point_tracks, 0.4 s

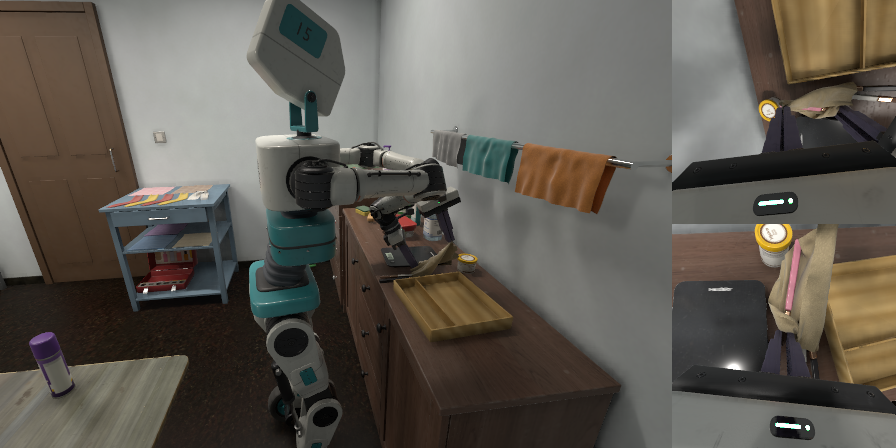R 293 156 1174, 53 82 23, -14 35 -93, 10. L 394 46 1099, 40 84 37, -91 42 2, 2. Base. Camera 588, -2 -94 -35
0: (398.3, 239.0, 1.147)
1: (413.6, 263.2, 1.188)
2: (414.3, 267.0, 1.161)
10: (439.0, 206.7, 1.054)
11: (445.6, 237.7, 1.099)
12: (451.4, 235.1, 1.099)
base: (0.000, 0.000, 0.000)

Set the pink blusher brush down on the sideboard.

0: (390.5, 236.9, 1.146)
1: (406.2, 261.9, 1.183)
2: (406.5, 264.4, 1.164)
10: (439.8, 203.7, 1.050)
11: (447.2, 234.6, 1.095)
12: (452.7, 232.0, 1.094)
